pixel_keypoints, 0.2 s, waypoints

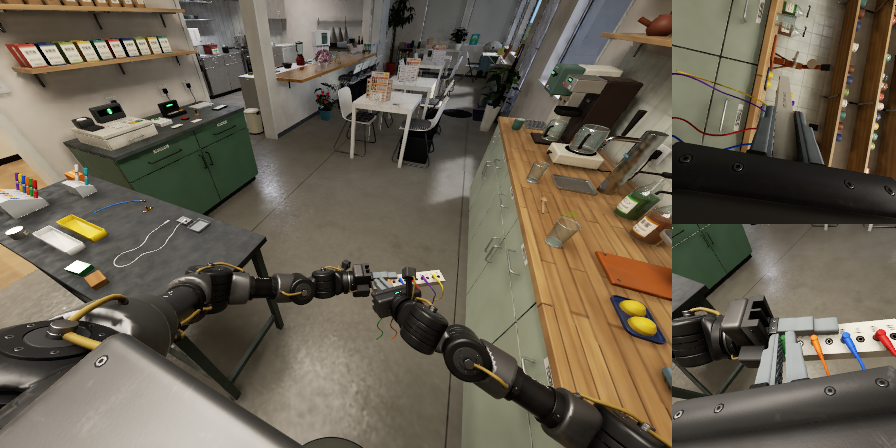R 125 168 667, -24 -19 95, 96 -18 20, 6. L 171 167 718, 100 -6 6, -1 -75 -66, 19. Head 24 41. Camera 726, 0 -75 -66

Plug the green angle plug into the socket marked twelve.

R564618499536589497549584502 L516583498556576507555582489
